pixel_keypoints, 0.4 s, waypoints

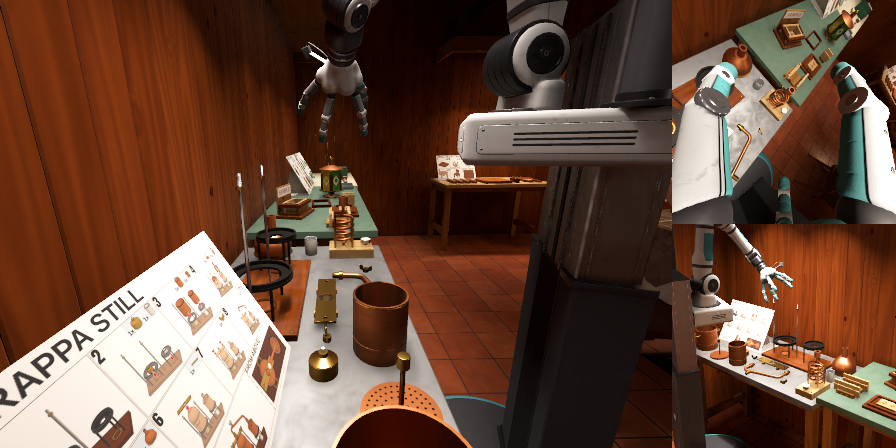R 0 -284 781, -7 46 88, 100 9 4, 158, tips 0 -90 147, 85 -28 147, 53 73 147, -53 73 147, -85 -28 147. Base. Camera 425, -2 -96 -26

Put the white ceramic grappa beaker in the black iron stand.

R504272513467330511534340511 B500424501
